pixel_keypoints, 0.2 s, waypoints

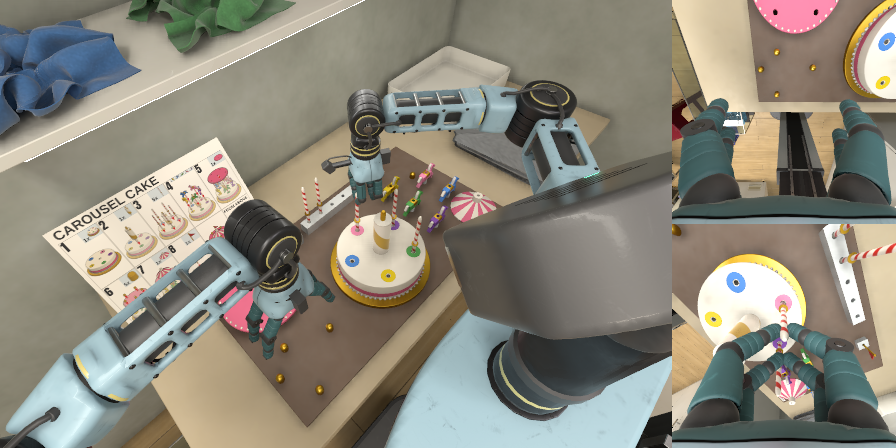R 67 -66 818, 6 60 80, -25 -76 60, 2, tips 18 -9 131, 19 10 131, -19 5 130, -19 -6 130. L -71 150 581, 6 62 79, 72 -57 40, 112, tips 19 66 131, 19 -66 131, -19 -66 131, -19 66 131. Base. Camera 1664, -6 -61 -79

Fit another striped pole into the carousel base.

R528402507528462509526456504t500510496i500483491m500486493r500514493 L443581500 B500500500
